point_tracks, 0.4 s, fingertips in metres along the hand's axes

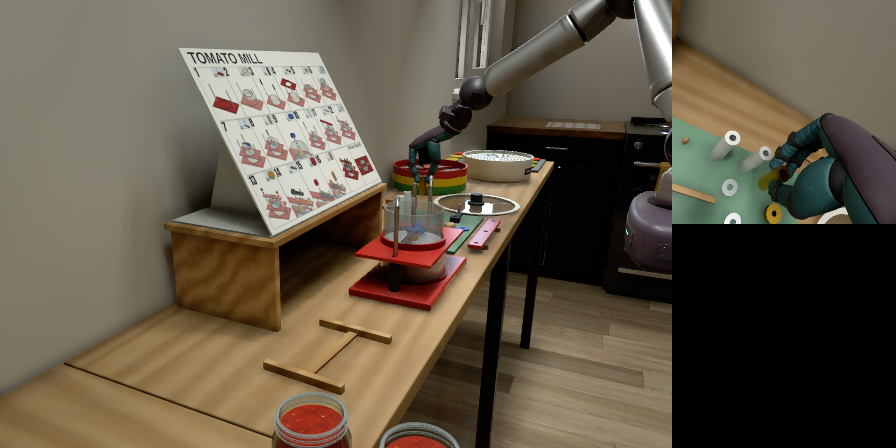R 216 -115 1334, -1 96 29, -81 -17 55, 8, tips 15 34 124, 24 58 126, 5 57 125, -10 40 59, -21 40 53. Base. Camera 395, 0 -96 -29
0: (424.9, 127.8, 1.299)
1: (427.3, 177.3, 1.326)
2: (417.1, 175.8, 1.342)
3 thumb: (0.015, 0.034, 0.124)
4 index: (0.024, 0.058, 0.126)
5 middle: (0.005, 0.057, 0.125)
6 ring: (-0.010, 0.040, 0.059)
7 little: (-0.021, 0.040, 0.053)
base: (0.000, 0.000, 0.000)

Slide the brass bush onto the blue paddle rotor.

0: (424.4, 112.2, 1.185)
1: (425.8, 166.4, 1.214)
2: (417.7, 165.5, 1.225)
3 thumb: (0.017, 0.048, 0.120)
4 index: (0.022, 0.050, 0.123)
5 middle: (0.006, 0.052, 0.122)
6 ring: (-0.010, 0.041, 0.057)
7 little: (-0.021, 0.041, 0.052)
